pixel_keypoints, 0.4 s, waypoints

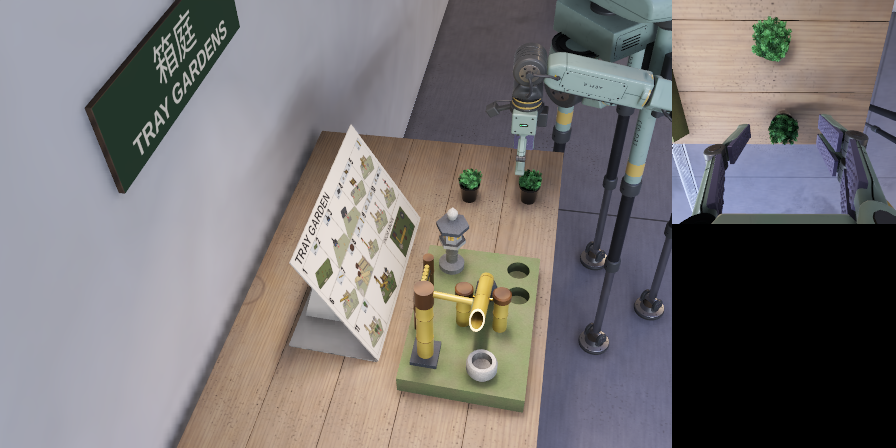R 427 -155 1700, 10 71 69, 26 -69 67, 83. Base. Camera 2091, -10 -71 -69

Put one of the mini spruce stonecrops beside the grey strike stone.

R689341503682425504686383503 B500500500
